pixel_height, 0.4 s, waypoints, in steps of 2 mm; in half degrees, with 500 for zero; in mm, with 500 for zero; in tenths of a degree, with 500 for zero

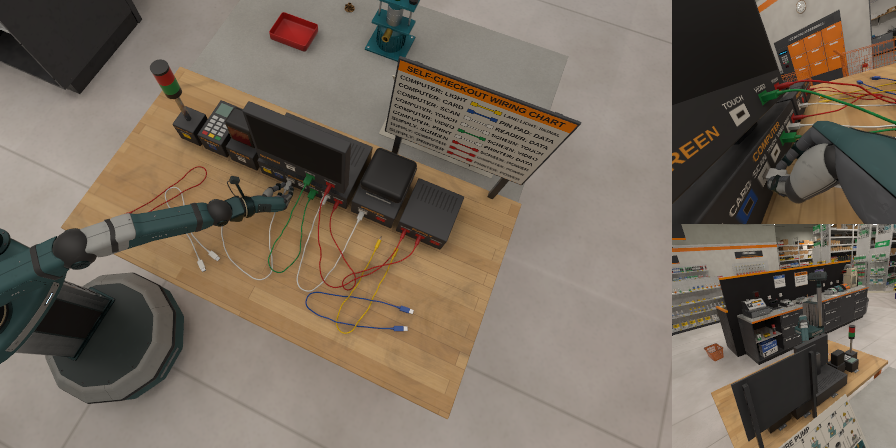R -159 1194 566, 35 49 80, 91 3 -42, 3, tips 16 35 124, 15 60 125, 6 45 63. Base. Camera 2088, 0 94 35, 100 0 0

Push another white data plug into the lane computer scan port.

R285185447500500500497t502518494i503482493m500500500 B500500500
